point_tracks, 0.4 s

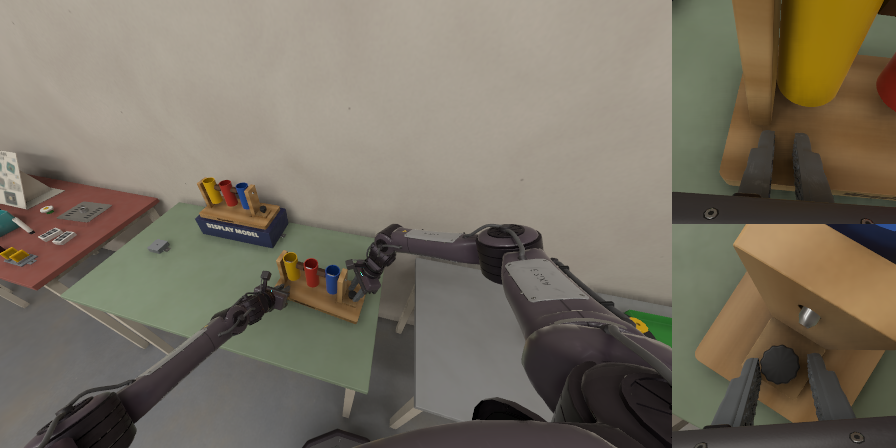R 66 248 817, -38 75 54, -28 -65 70, 37. L -194 243 857, 26 -3 97, 94 23 -24, 14. Base. Camera 797, 0 -74 -68
0: (368.6, 270.8, 0.752)
1: (356.0, 298.9, 0.797)
2: (350.7, 285.3, 0.837)
10: (266.2, 298.2, 0.741)
11: (287.7, 288.5, 0.853)
12: (279.6, 285.8, 0.861)
base: (0.000, 0.000, 0.000)

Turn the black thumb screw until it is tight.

0: (369.3, 280.0, 0.726)
1: (351.4, 298.8, 0.797)
2: (355.1, 288.3, 0.828)
10: (266.5, 299.5, 0.742)
11: (287.8, 290.1, 0.854)
12: (279.7, 287.4, 0.863)
